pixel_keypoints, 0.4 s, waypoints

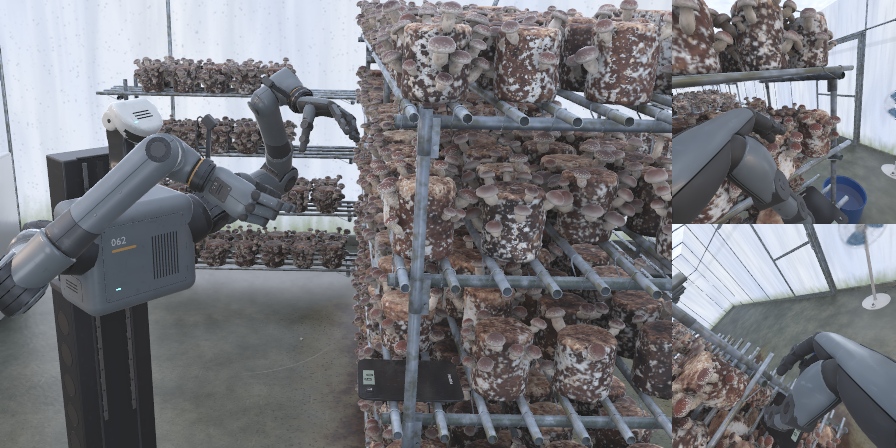R -103 -38 1347, 75 23 62, 45 52 -73, 27, tips 17 15 124, 26 74 125, 6 44 75, -13 40 67. L -23 -192 1657, 9 91 -39, -90 25 37, 96, tips 17 13 122, 29 -106 123, 6 -107 125, -18 -107 121. Camera 1664, 2 -95 -30

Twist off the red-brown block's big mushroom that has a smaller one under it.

R427443517479449507485466517t500514497i498487497m500500500r500500499 L486300430476391450521365440
